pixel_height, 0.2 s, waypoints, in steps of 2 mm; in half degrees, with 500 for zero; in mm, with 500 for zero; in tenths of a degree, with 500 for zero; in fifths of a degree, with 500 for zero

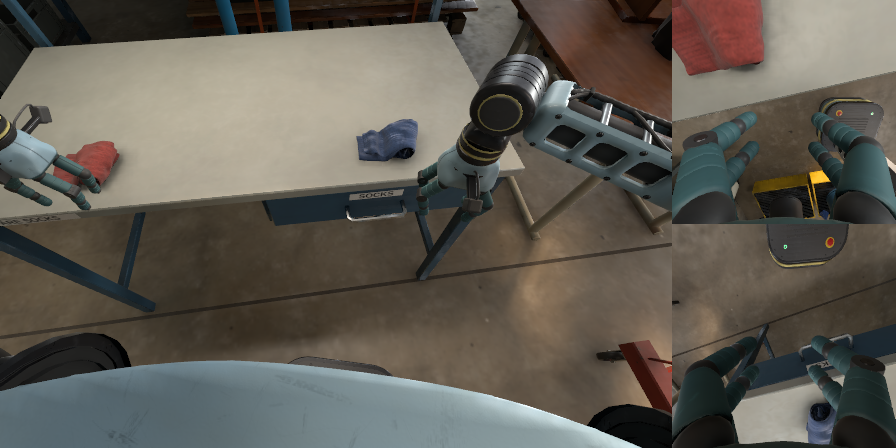R 196 441 293, 0 100 0, -98 0 19, 56, tips 18 -36 131, 19 36 131, -19 36 131, -19 -37 131. L -486 442 315, 0 100 0, 99 0 -11, 56, tips 18 36 131, 19 -36 131, -19 -36 131, -19 36 131. Base. Head 7 60. Camera 1345, 0 87 50, 100 0 0

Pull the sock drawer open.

R434204450502519506478t500512500i500488500m500488500r500512500 L071173450500500500522t500512500i500488500m500488500r500512500 B500500500
